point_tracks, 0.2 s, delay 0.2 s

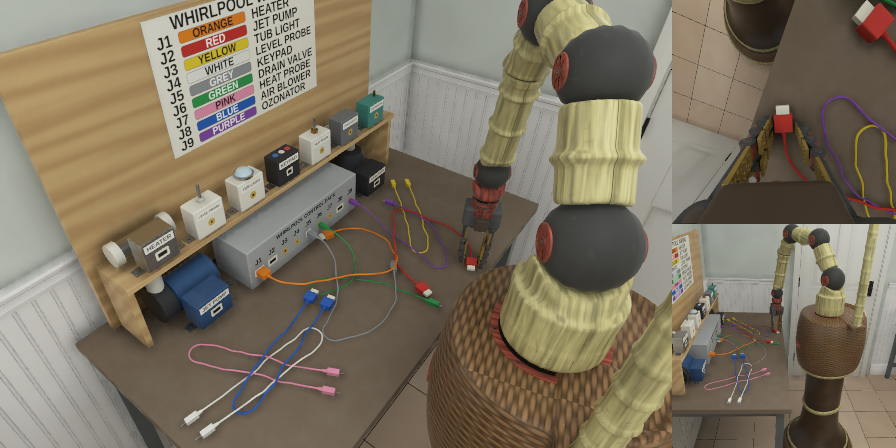R 372 89 1322, 1 77 64, -97 -15 19, 37. Base. Camera 1777, -1 -77 -64
0: (478.9, 221.9, 1.245)
1: (481.6, 257.4, 1.316)
2: (460.4, 254.0, 1.327)
base: (0.000, 0.000, 0.000)

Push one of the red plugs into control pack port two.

0: (478.6, 223.2, 1.248)
1: (479.6, 258.3, 1.320)
2: (461.9, 255.5, 1.329)
